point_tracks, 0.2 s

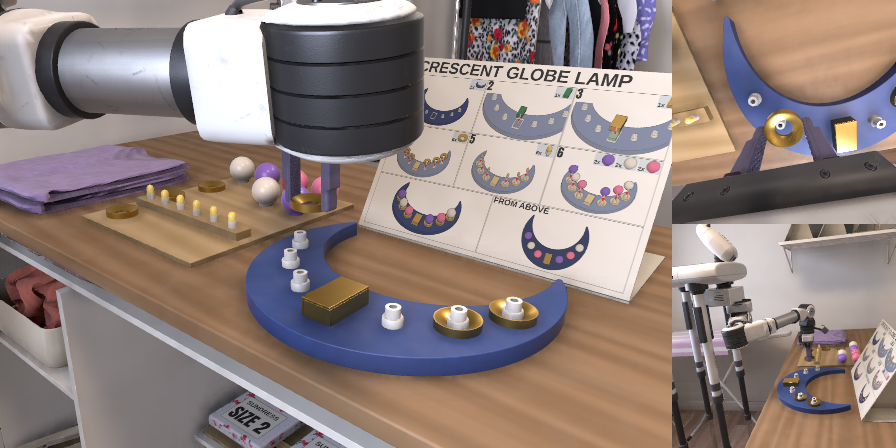R -32 -35 754, -1 94 34, 77 22 -60, 50. Base. Camera 337, 1 -94 -34
0: (309.1, 100.2, 0.713)
1: (289.6, 190.0, 0.775)
2: (330.8, 200.8, 0.733)
base: (0.000, 0.000, 0.000)

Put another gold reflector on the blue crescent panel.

0: (331.2, 106.3, 0.670)
1: (311.6, 201.9, 0.729)
2: (350.2, 212.3, 0.693)
